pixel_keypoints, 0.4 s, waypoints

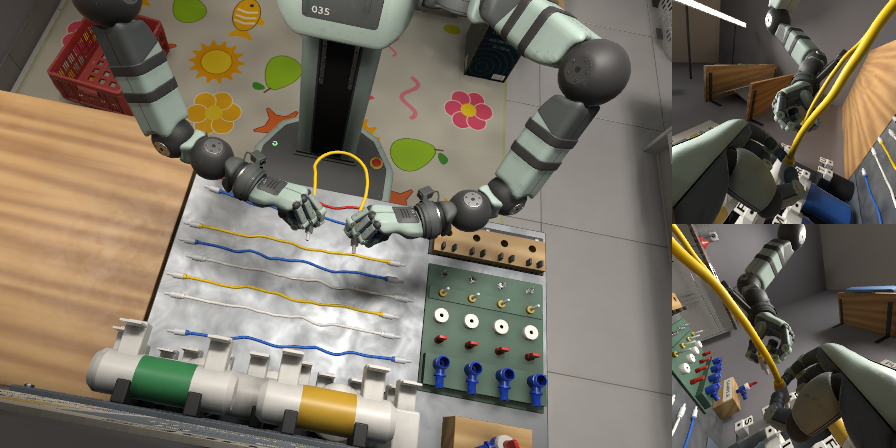R -38 9 803, 47 77 42, 77 -13 -63, 3, tips 14 28 90, 15 48 91, 5 38 52, -8 37 46. L 26 28 806, -74 55 39, 64 38 67, 3, tips 15 -27 90, 15 -48 91, 5 -38 53, -8 -36 47. Base. Camera 956, 10 -39 -91

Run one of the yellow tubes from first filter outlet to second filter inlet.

R440455510475539506483537510t502513493i502488492m500500501r500500501 L567498511513555507507550511t502487493i503512492m500500500r500500500 B500500500
